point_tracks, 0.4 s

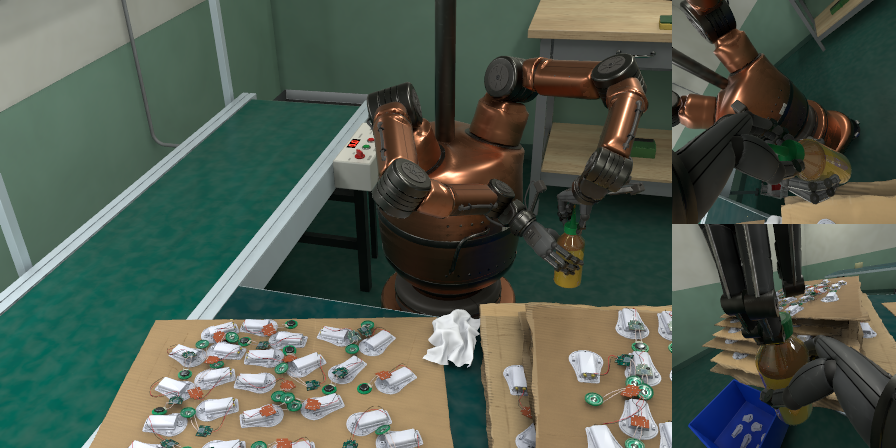R 529 68 1617, 89 43 18, -8 52 -85, 47, tips 12 13 105, 17 71 106, 4 75 105, -10 78 102. L 515 4 1579, 7 86 51, 28 48 -84, 25, tips 13 -20 104, 19 -57 105, 5 -59 105, -8 -36 47. Camera 1043, -7 -86 -51
0: (527.9, 230.7, 1.596)
1: (570.4, 245.5, 1.646)
2: (576.3, 262.5, 1.588)
3: (0.012, 0.013, 0.105)
4: (0.017, 0.071, 0.106)
5: (0.004, 0.075, 0.105)
6: (-0.010, 0.078, 0.102)
10: (578.3, 175.5, 1.518)
11: (578.7, 229.9, 1.560)
12: (567.1, 219.8, 1.598)
13: (0.013, -0.020, 0.104)
14: (0.019, -0.057, 0.105)
15: (0.005, -0.059, 0.105)
16: (-0.008, -0.036, 0.047)

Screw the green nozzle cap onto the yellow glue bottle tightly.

0: (528.0, 230.4, 1.595)
1: (571.1, 247.0, 1.639)
2: (575.7, 260.3, 1.594)
3: (0.016, 0.043, 0.098)
4: (0.017, 0.055, 0.105)
5: (0.003, 0.065, 0.104)
10: (577.8, 176.2, 1.517)
11: (571.9, 229.0, 1.567)
12: (572.5, 221.7, 1.592)
13: (0.013, -0.033, 0.101)
14: (0.019, -0.052, 0.104)
15: (0.005, -0.052, 0.103)
